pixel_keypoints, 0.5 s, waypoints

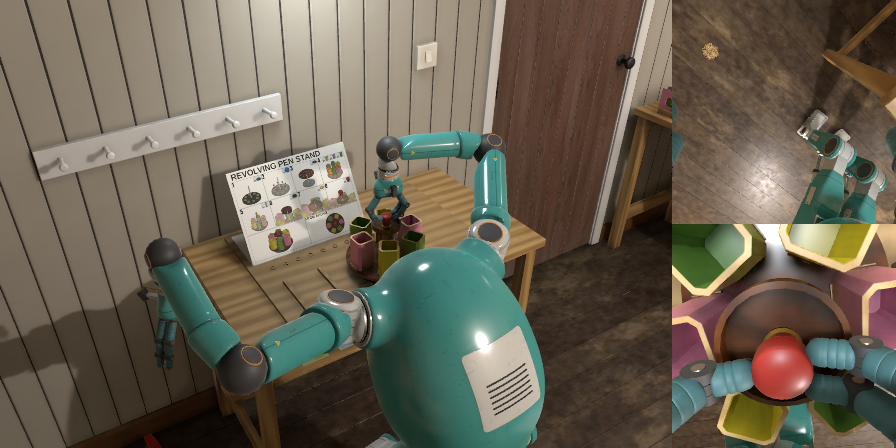R 153 -14 1899, 2 83 55, 92 -24 33, 26, tips 0 -24 129, 12 20 130, -12 19 130. L -347 259 1430, 3 83 55, 32 -53 78, 126, tips 0 75 145, 12 -74 147, -12 -74 147. Base. Camera 1998, -3 -84 -55

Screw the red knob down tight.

R551439501545488510553494493t500506497i500495498m500495498 L337608500 B500500500
